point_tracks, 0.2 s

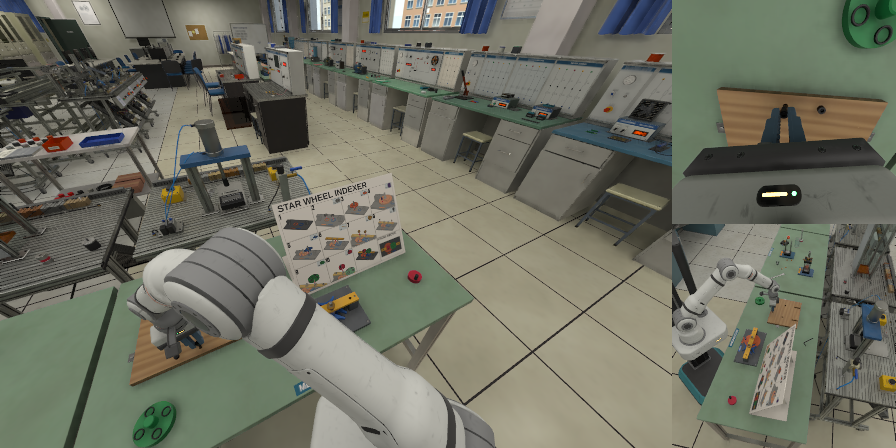R -392 330 629, -1 76 65, -81 38 -44, 10. Base. Camera 715, 0 -76 -65
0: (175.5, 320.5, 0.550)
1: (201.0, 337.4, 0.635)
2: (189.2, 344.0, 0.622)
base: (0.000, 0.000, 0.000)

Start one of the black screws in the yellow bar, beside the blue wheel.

0: (184.0, 313.1, 0.543)
1: (206.6, 332.2, 0.626)
2: (199.0, 336.8, 0.616)
